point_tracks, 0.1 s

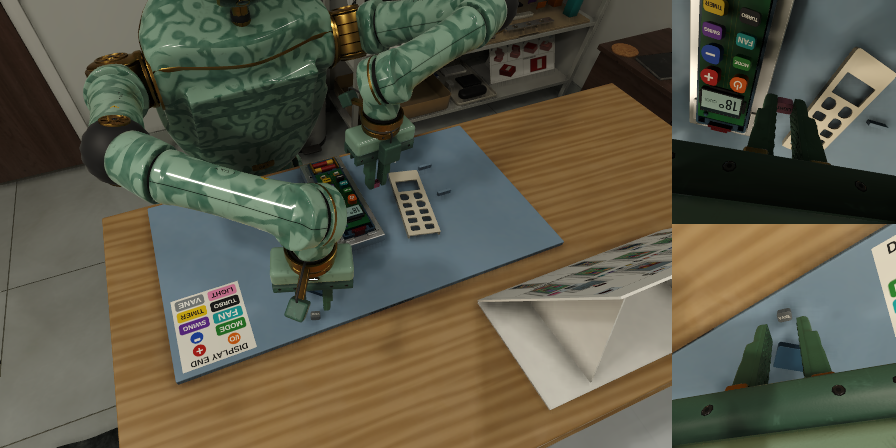R -33 121 678, 0 63 78, -100 5 -5, 25. L 74 -83 814, 0 64 77, 90 -34 28, 15. Base. Camera 1468, 0 -63 -78
0: (310.4, 257.2, 0.584)
1: (328.3, 300.1, 0.679)
2: (299.1, 301.9, 0.677)
10: (379.7, 126.6, 0.721)
11: (382.8, 175.6, 0.819)
12: (366.6, 181.3, 0.809)
base: (0.000, 0.000, 0.000)

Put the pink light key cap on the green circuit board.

0: (310.3, 257.3, 0.584)
1: (328.2, 300.2, 0.679)
2: (299.0, 302.0, 0.677)
10: (349.7, 113.8, 0.743)
11: (353.8, 163.5, 0.840)
12: (341.9, 167.0, 0.834)
